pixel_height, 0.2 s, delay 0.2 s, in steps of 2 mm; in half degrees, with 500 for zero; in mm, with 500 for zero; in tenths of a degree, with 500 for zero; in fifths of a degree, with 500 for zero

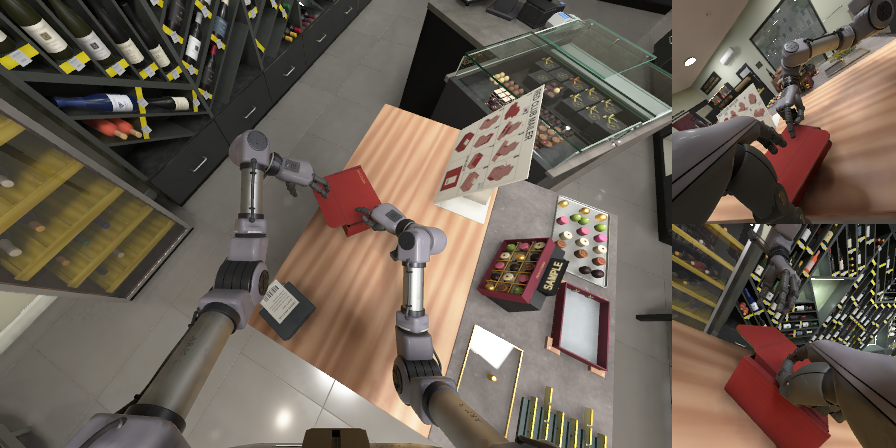R 115 693 312, -28 93 24, -57 -36 74, 0, tips 33 78 95, 26 110 122, 5 40 64, -11 38 59, -27 36 54. L -83 612 378, 23 97 2, -97 23 10, 91, tips 15 6 124, 25 -100 126, 5 -100 125, -11 -40 66, -27 -38 60. Base. Head 0 66. Camera 1639, 0 91 41, 100 0 0

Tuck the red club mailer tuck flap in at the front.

R369222473500500500500t500500501i500498500m500500500r500500500l500500500 L333192514507499501501t500501500i500500500m500499500r500500499l500500499 B500500500 E500500
